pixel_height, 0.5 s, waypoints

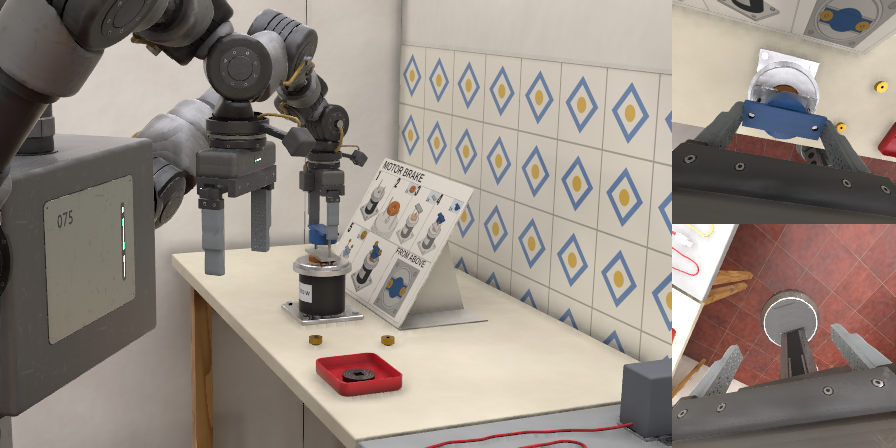R -106 285 1192, 0 100 0, -34 0 -94, 110. L -20 446 2072, 0 100 0, 36 0 -93, 92. Camera 621, 0 21 98, 100 -1 0

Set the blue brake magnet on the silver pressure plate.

R237252335 L321236157500500500488
